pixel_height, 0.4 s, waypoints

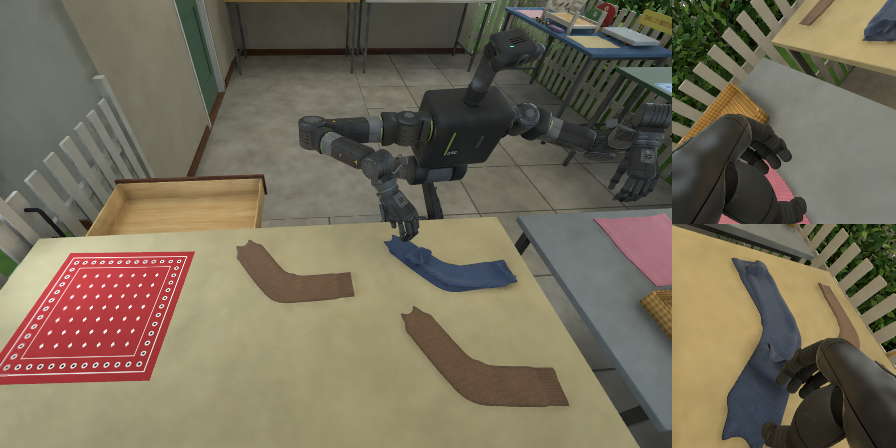R 216 704 654, 3 100 -3, 70 -5 -72, 40, tips 15 19 124, 21 74 125, 4 74 125, -12 75 122, -28 76 109. L 872 608 736, 0 100 0, 25 0 97, 40, tips 15 -20 124, 21 -74 125, 4 -74 125, -12 -75 122, -28 -76 109. Base. Camera 902, 1 72 69, 100 -2 0

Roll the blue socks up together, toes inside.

R399242140504500503501t500499500i500500500m500500500l500500500 L615191294500500500501t500500500i500500500l500500500 B500500500
